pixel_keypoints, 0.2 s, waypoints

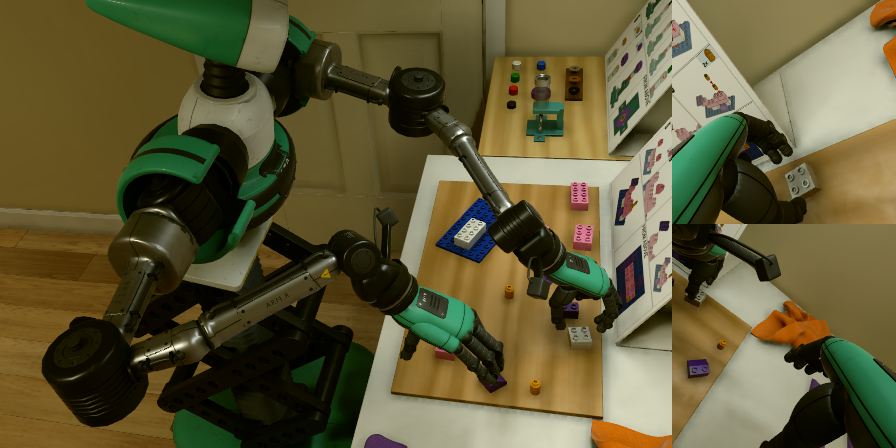R 153 179 1007, 14 76 64, 96 5 -28, 96, tips 15 -12 123, 21 106 124, 4 106 125, -13 107 122, -28 104 102. L 386 155 1178, 13 76 64, -99 6 13, 44, tips 15 -17 124, 23 -76 125, 6 -76 125, -10 -40 66, -21 -39 59. Base. Camera 1743, -14 -76 -64

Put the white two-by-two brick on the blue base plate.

R607604500 L749563501724646501763644501t500500500i500501501r500500500l500500499 B500500500
